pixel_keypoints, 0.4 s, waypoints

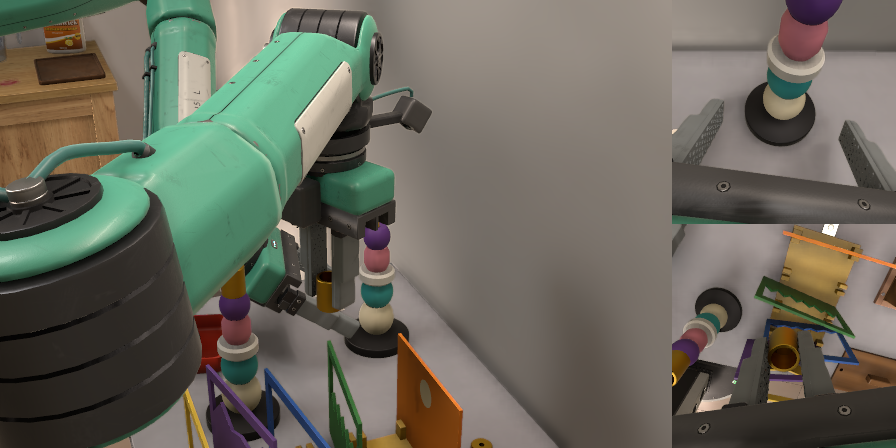R -6 56 781, 1 90 43, 72 29 -63, 23. L 5 90 1029, 83 46 33, 11 43 -89, 98. Camera 590, -2 -90 -44

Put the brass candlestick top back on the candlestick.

R512324578504500563520508584 L444577517
